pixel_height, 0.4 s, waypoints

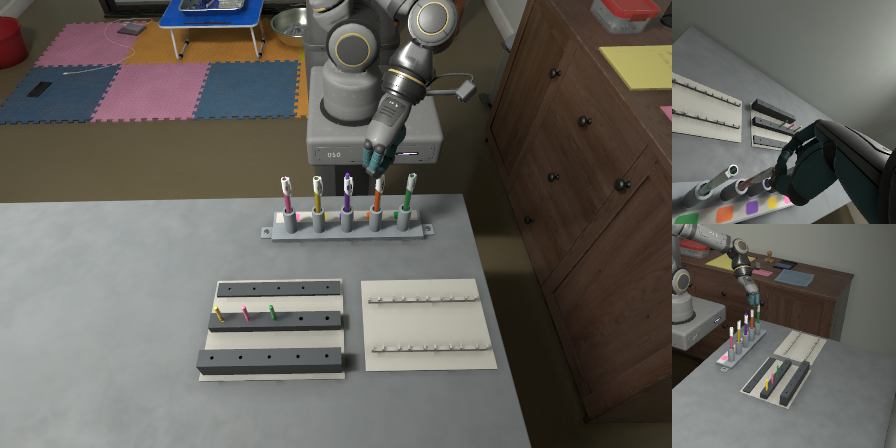R 58 453 454, -6 100 -8, -63 -10 -77, 0, tips 15 33 90, 17 42 91, 6 38 52. Base. Camera 602, -1 79 62, 100 2 0

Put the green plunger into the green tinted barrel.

R378171152500500500501t501501499i500499499m500498505 B500500500
